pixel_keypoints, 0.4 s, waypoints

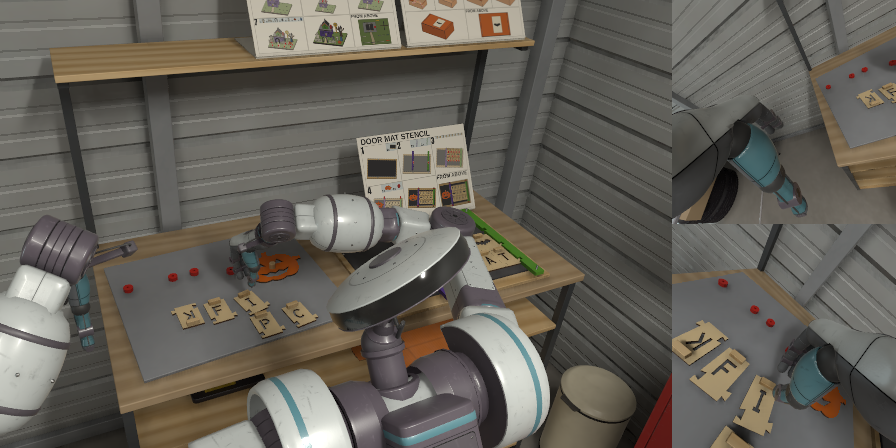R -235 138 1547, -4 85 53, -63 -43 64, 23, tips 22 36 154, 30 79 155, 6 80 155. L -470 170 1041, -6 85 52, 66 43 -62, 119, tips 21 14 152, 30 -130 154, 6 -130 154. Base. Camera 1021, 6 -85 -53

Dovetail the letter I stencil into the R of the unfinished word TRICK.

R405530501411593499402579503t500500500i500499500m500500500 L225558500252672500223611500 B500500500
